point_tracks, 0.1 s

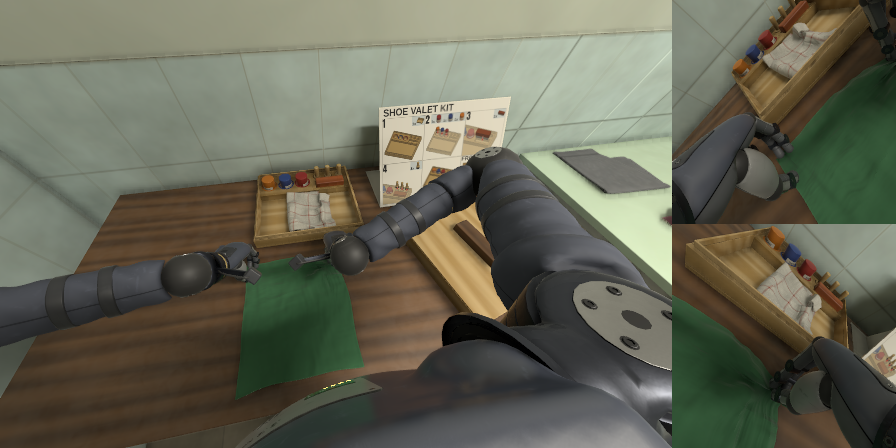R -9 100 638, 0 61 79, -18 -78 60, 0, tips 15 36 126, 25 47 125, 7 48 126, -10 43 56, -22 42 51. L -230 126 599, 0 62 78, -8 78 -62, 24, tips 15 -28 124, 24 -66 126, 7 -67 125, -10 -40 66, -21 -39 60. Base. Head -22 52. Camera 580, 0 -62 -79
0: (331.5, 234.0, 0.543)
1: (332.4, 261.3, 0.632)
2: (331.2, 255.1, 0.644)
3: (0.015, 0.036, 0.126)
4: (0.025, 0.047, 0.125)
5: (0.007, 0.048, 0.126)
6: (-0.010, 0.043, 0.056)
7: (-0.022, 0.042, 0.051)
10: (232.9, 246.0, 0.505)
11: (246.4, 277.9, 0.585)
12: (251.6, 262.9, 0.612)
13: (0.015, -0.028, 0.124)
14: (0.024, -0.066, 0.126)
15: (0.007, -0.067, 0.125)
16: (-0.010, -0.040, 0.066)
17: (-0.021, -0.039, 0.060)
base: (0.000, 0.000, 0.000)
head: (-0.390, 0.907)

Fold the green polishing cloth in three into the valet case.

0: (331.6, 234.2, 0.544)
1: (332.6, 261.5, 0.632)
2: (331.4, 255.3, 0.645)
3: (0.018, 0.067, 0.113)
4: (0.020, 0.037, 0.121)
5: (0.004, 0.034, 0.118)
7: (-0.021, 0.042, 0.051)
10: (236.1, 250.2, 0.519)
11: (248.9, 280.7, 0.600)
12: (253.9, 265.9, 0.627)
13: (0.015, -0.027, 0.124)
15: (0.007, -0.067, 0.126)
head: (-0.389, 0.907)
